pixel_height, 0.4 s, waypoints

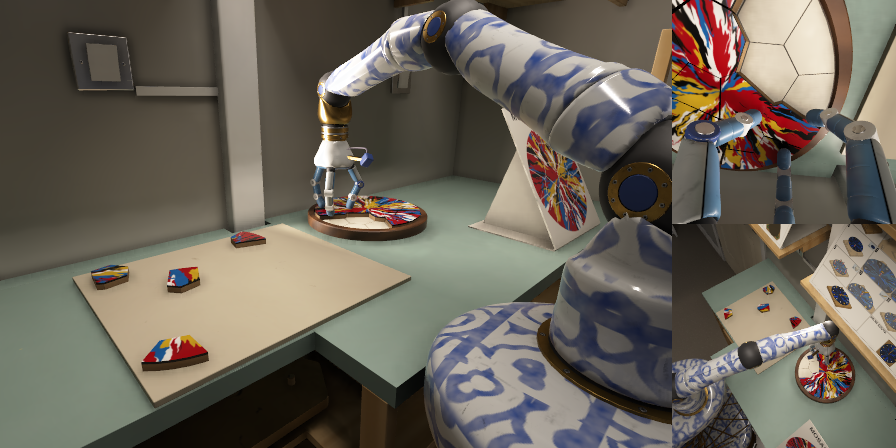R -1 248 871, 0 100 2, -95 1 -33, 58, tips 0 -37 147, 32 19 147, -32 18 147. Base. Camera 294, 0 32 95, 100 -1 0

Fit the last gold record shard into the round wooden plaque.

R333197061499501500501t500500500i500500500m500500500 B500500500
